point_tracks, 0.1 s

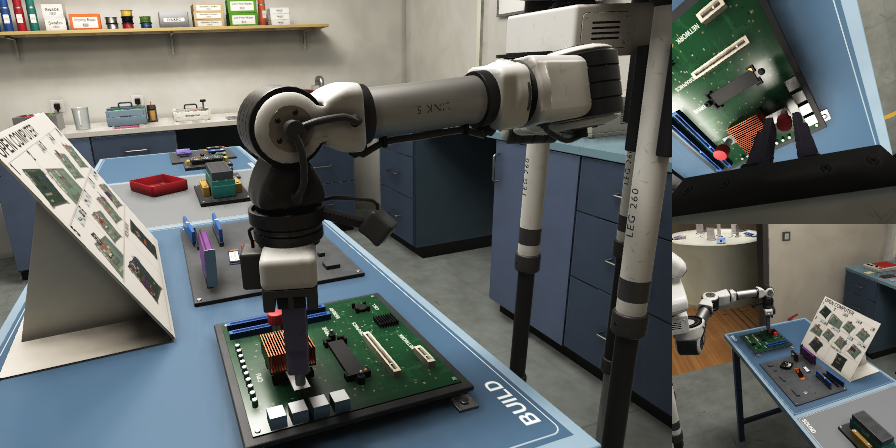R -38 128 508, 5 95 30, 6 30 -95, 23. Base. Camera 335, -5 -95 -30
0: (288.2, 237.2, 0.472)
1: (297.4, 340.3, 0.529)
2: (296.7, 363.7, 0.487)
base: (0.000, 0.000, 0.000)

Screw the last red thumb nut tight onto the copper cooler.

0: (288.5, 236.8, 0.473)
1: (296.3, 345.7, 0.518)
2: (298.3, 356.4, 0.499)
